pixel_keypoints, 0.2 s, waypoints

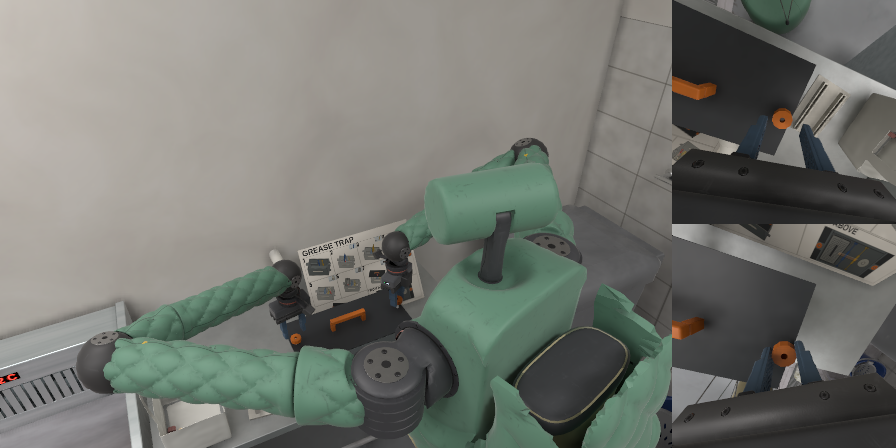R 194 237 1594, 7 83 56, 60 -48 63, 30. L -122 311 1475, 7 82 56, -85 34 -40, 46. Base. Camera 1304, -6 -82 -56

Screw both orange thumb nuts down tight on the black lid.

R560568502558615508561609496 L453612500448664500467650500 B500500500
